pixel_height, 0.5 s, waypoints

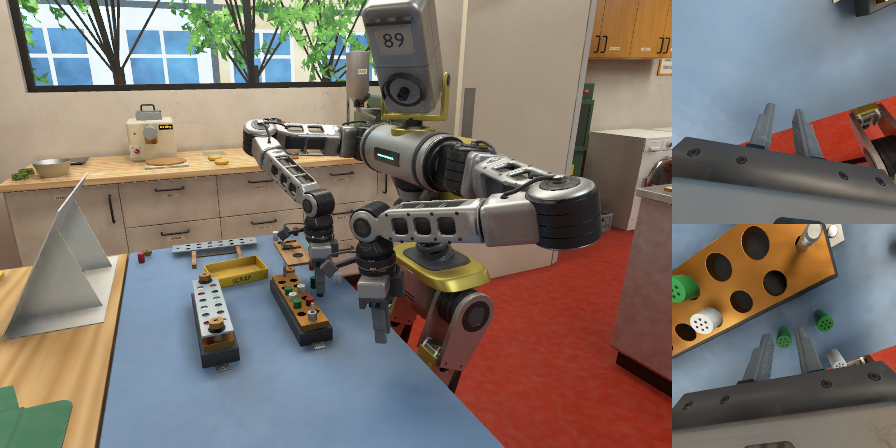R -45 483 994, 0 100 0, -13 0 99, 28. L 80 438 709, 10 99 -3, 28 0 96, 24. Base. Camera 513, 0 31 95, 100 1 0

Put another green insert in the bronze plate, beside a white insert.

R319281039500500500481 B500500500
